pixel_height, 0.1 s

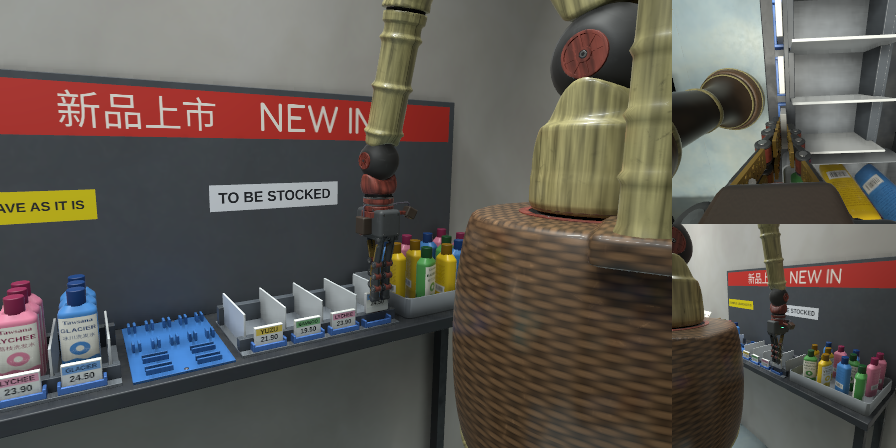R 89 293 928, 0 100 0, -49 0 87, 8. Base. Camera 368, 0 16 99, 100 0 0

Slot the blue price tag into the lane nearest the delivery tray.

R376291072500500500492 B500500500
